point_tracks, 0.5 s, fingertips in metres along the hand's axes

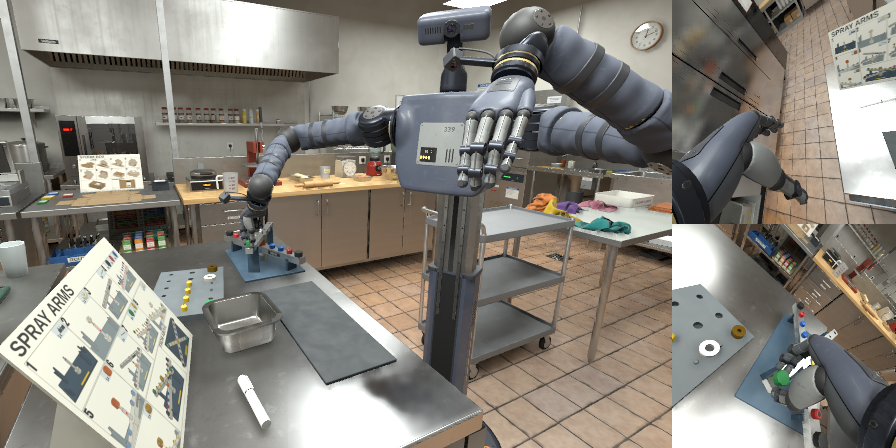R -281 58 1186, 0 97 26, -48 -23 85, 25, tips 13 24 125, 24 64 126, 6 65 126, -10 43 56, -22 42 51. L 205 -70 516, 0 97 26, 60 -21 77, 96, tips 15 12 123, 21 -106 124, 4 -106 125, -13 -107 122, -28 -104 102. Base. Camera 1392, 1 -97 -26
0: (246.3, 204.7, 1.155)
1: (250.5, 242.9, 1.167)
2: (246.6, 239.1, 1.205)
3 thumb: (0.013, 0.024, 0.125)
4 index: (0.024, 0.064, 0.126)
5 middle: (0.006, 0.065, 0.126)
6 ring: (-0.010, 0.043, 0.056)
7 little: (-0.022, 0.042, 0.051)
10: (489.6, 82.8, 0.485)
11: (490.9, 169.6, 0.561)
12: (466.8, 177.9, 0.471)
13 thumb: (0.015, 0.012, 0.123)
14 index: (0.021, -0.106, 0.124)
15 middle: (0.004, -0.106, 0.125)
16 ring: (-0.013, -0.107, 0.122)
17 little: (-0.028, -0.104, 0.102)
base: (0.000, 0.000, 0.000)

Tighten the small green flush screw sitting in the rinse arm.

0: (246.0, 204.2, 1.155)
1: (256.0, 240.6, 1.184)
2: (240.6, 240.3, 1.187)
3 thumb: (0.014, 0.024, 0.125)
4 index: (0.024, 0.070, 0.126)
5 middle: (0.006, 0.070, 0.126)
6 ring: (-0.010, 0.040, 0.064)
7 little: (-0.021, 0.038, 0.058)
10: (489.9, 82.5, 0.485)
11: (491.2, 169.2, 0.561)
12: (467.0, 177.4, 0.472)
